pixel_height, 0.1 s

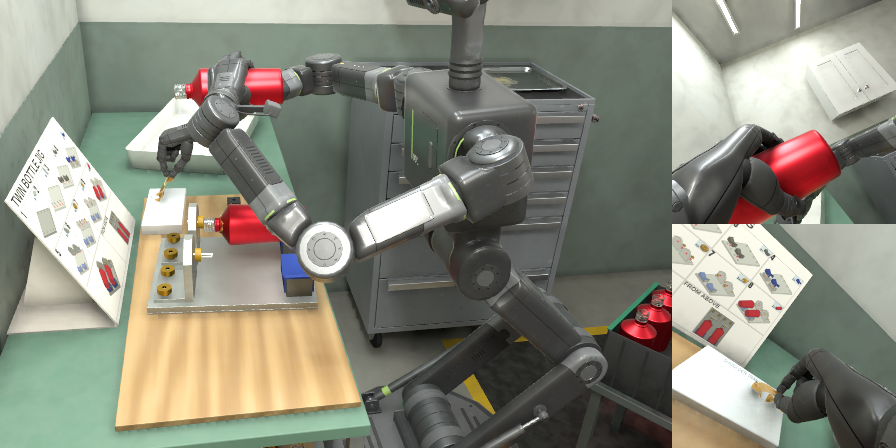R -370 659 1500, -25 97 -3, -96 -25 -13, 0, tips 15 40 123, 16 54 125, 6 43 70, -10 41 62, -21 40 56. L -160 395 1344, 17 47 87, 11 87 -49, 71, tips 15 -1 125, 21 -89 128, 4 -87 126, -13 -88 123, -28 -98 106. Base. Camera 762, 2 46 89, 100 -5 0

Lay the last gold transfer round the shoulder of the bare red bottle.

R166169108501500488500t500502499i500499499m500500499r500500500l500500500 L247086368500500500485t499446490i500519501m501519496r500505500l500502501 B500500500
